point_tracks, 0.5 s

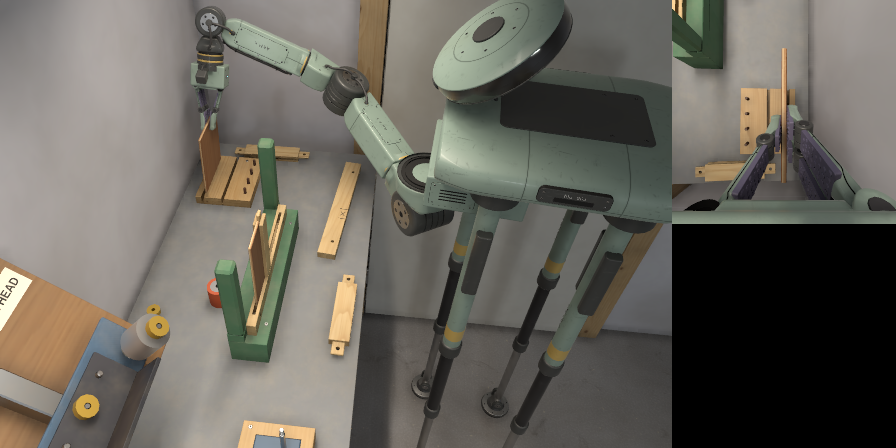R -324 -259 1453, -11 91 40, -99 -13 3, 5. Base. Camera 1059, 1 -71 -71
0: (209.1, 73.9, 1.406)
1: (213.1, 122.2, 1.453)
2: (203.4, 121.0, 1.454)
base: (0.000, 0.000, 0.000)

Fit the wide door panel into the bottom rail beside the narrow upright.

0: (214.8, 77.4, 1.342)
1: (217.9, 127.5, 1.391)
2: (209.9, 126.5, 1.392)
